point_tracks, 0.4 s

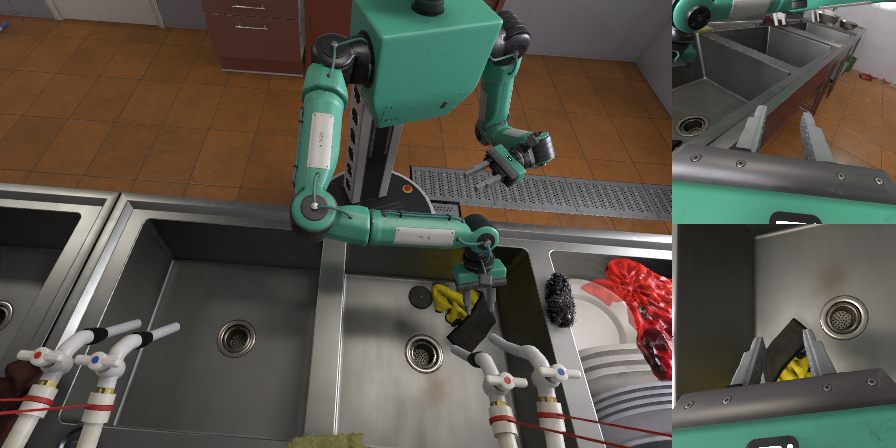R 355 206 913, 18 89 43, -98 16 8, 44. L 378 -120 1010, -90 44 -7, -41 -77 49, 40. Camera 1089, 4 -56 -83
0: (477.5, 265.4, 0.861)
1: (491.2, 304.1, 0.910)
2: (464.9, 307.7, 0.915)
10: (510.4, 160.9, 1.019)
11: (466.3, 171.8, 1.024)
12: (479.3, 187.2, 0.995)

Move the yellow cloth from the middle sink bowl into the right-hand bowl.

0: (476.3, 287.8, 0.929)
1: (483.6, 322.4, 0.985)
2: (459.7, 324.6, 0.985)
10: (510.4, 160.9, 1.019)
11: (466.3, 171.8, 1.025)
12: (479.2, 187.3, 0.995)
